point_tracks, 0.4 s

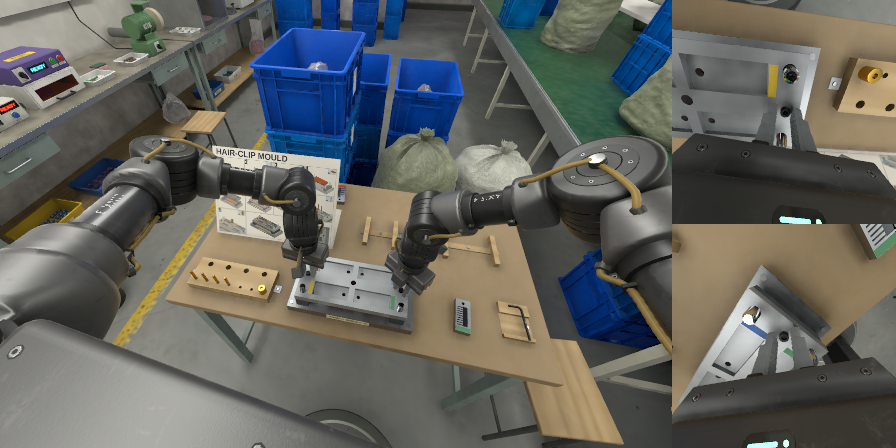R 175 172 719, 0 65 76, 65 57 -50, 20. L -77 132 755, 0 65 76, -95 -24 21, 20. Base. Camera 755, 0 -66 -75
0: (410.1, 263.3, 0.628)
1: (395.0, 282.5, 0.729)
2: (406.5, 292.8, 0.709)
10: (303.7, 244.7, 0.664)
11: (300.9, 268.1, 0.759)
12: (314.0, 272.1, 0.750)
base: (0.000, 0.000, 0.000)

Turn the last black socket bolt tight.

0: (409.8, 263.2, 0.629)
1: (398.6, 284.4, 0.725)
2: (402.4, 290.7, 0.713)
10: (303.3, 244.6, 0.664)
11: (304.1, 267.8, 0.759)
12: (310.2, 272.2, 0.750)
